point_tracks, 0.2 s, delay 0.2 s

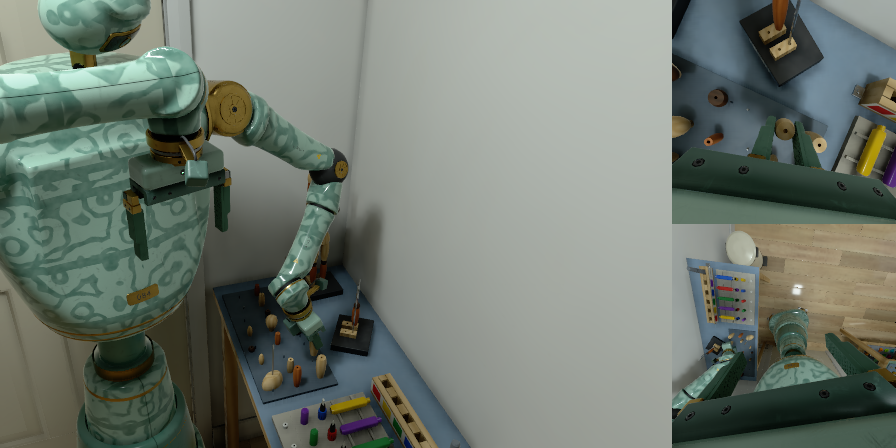R -208 15 792, -7 85 52, -74 30 -60, 110. L -55 290 1455, 25 70 67, 57 45 -69, 24. Base. Camera 1080, 7 -85 -51
0: (175.9, 153.3, 0.730)
1: (223.1, 219.7, 0.831)
2: (137.0, 249.7, 0.753)
10: (299.1, 310.3, 1.375)
11: (318.1, 344.3, 1.440)
12: (308.4, 334.0, 1.470)
base: (0.000, 0.000, 0.000)

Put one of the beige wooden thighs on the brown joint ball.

0: (175.7, 153.1, 0.730)
1: (222.9, 219.5, 0.831)
2: (136.8, 249.5, 0.753)
10: (314.2, 279.2, 1.345)
11: (329.2, 311.4, 1.422)
12: (323.8, 307.2, 1.435)
